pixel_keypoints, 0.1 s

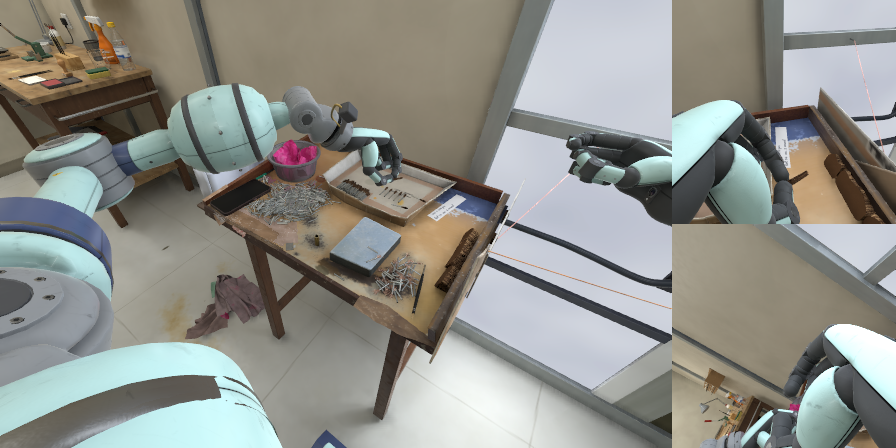R 283 -89 373, -95 -23 20, 31 -60 74, 8, tips 18 30 107, 18 64 108, 6 44 74, -10 40 66. L 111 -82 589, 48 82 33, -59 57 -57, 0, tips 18 -37 106, 19 -52 108, 6 -44 64, -10 -42 57. Camera 519, -1 -74 -67

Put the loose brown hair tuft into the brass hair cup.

R832387516721372516715357524t500495500i500499500m501500500r500500501 L529344454570426428573418432t501496498i501504498m500500500r500501501
